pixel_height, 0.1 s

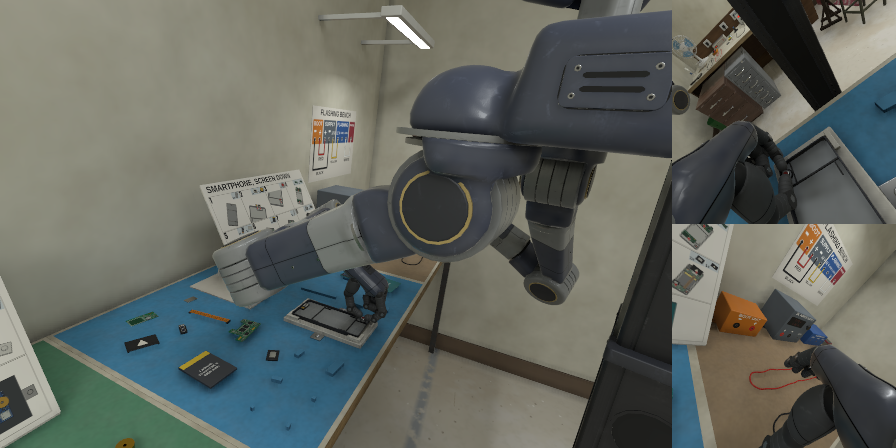R 216 314 1031, -15 94 30, -29 -33 90, 96, tips 15 -12 123, 21 106 124, 4 106 125, -13 107 122, -28 104 102. L 97 419 698, 0 100 0, -89 0 45, 0, tips 17 -36 107, 19 -55 108, 7 -43 69, -10 -41 61, -22 -40 55. Base. Camera 434, 2 28 96, 100 -8 0

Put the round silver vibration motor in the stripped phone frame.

R398232120500500500500t500500500 L363320015500500500501t500502500i500498500m500500500r500500500l500500500 B500500500
